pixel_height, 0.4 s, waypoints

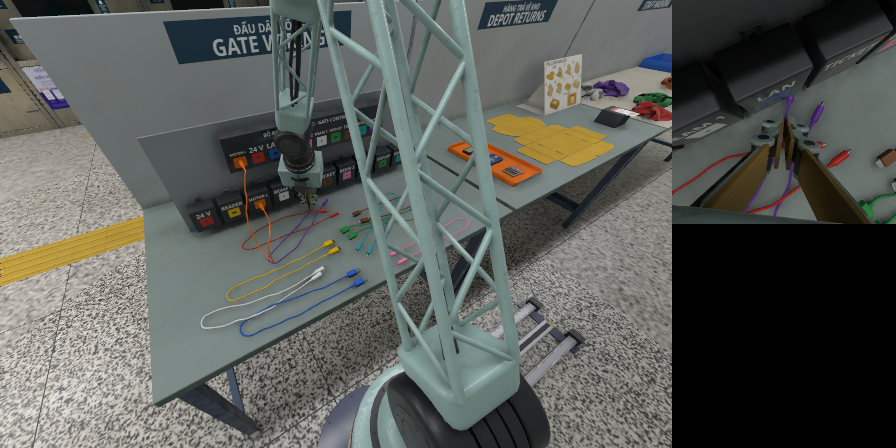R -96 603 724, 3 94 34, 100 0 -7, 2. Base. Head -29 44. Camera 630, 0 70 71, 100 0 0

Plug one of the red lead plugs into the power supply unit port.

R320197053500489500498 B500500500
